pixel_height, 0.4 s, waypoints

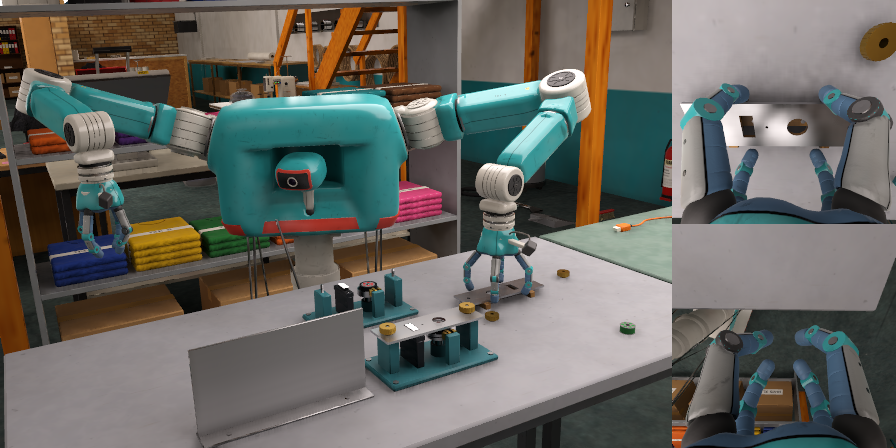R -440 357 1157, 1 100 0, -95 1 31, 34, tips 0 -24 123, 24 0 123, 0 24 123, -24 0 123. L 298 497 1224, 0 100 1, -32 1 -95, 91, tips 0 52 123, 52 0 123, 0 -52 123, -52 0 123. Camera 522, -1 28 96, 100 5 0

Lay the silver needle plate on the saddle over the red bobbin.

R106246165500500500499t500500500i500500500m500500500r499500500 L496289018500500500501t500500500i500500500m500499501r500500500
